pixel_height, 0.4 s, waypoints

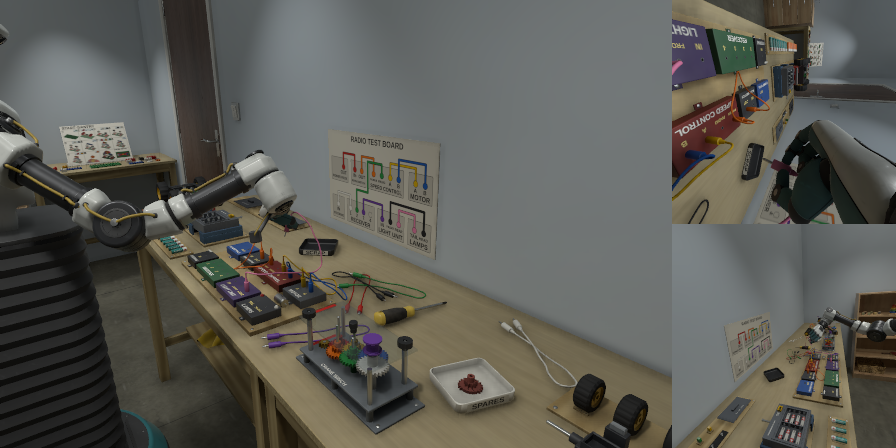R -130 362 1113, 46 66 60, -75 -7 66, 0, tips 18 36 106, 18 57 108, 7 45 63, -10 44 56, -22 42 51. Base. Camera 533, -1 31 95, 100 3 0

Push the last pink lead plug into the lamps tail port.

R277235167501503499501t501511494i502489494m500501499r500500499l500500499 B500500500
